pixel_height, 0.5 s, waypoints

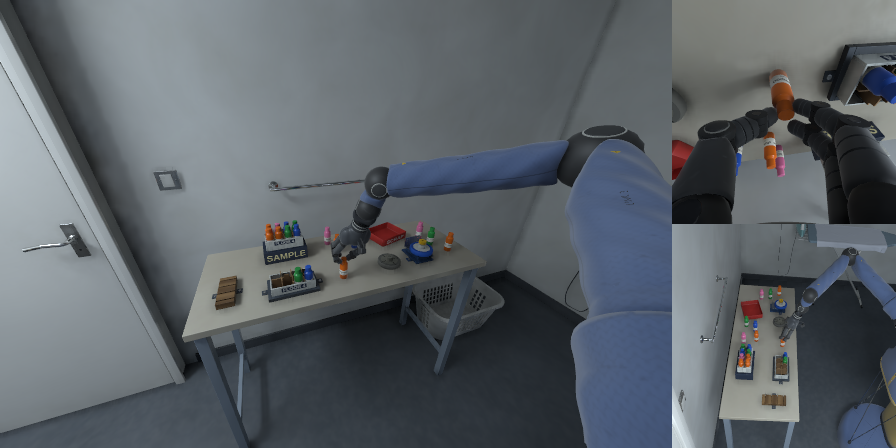R 31 502 730, -25 91 34, -95 -17 -25, 14, tips 0 -19 177, 15 20 178, -15 16 177. Base. Head -19 26. Camera 599, 0 44 90, 100 0 0

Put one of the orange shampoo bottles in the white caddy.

R344248132501499499486t500508498i500493498m500494499 B500501500
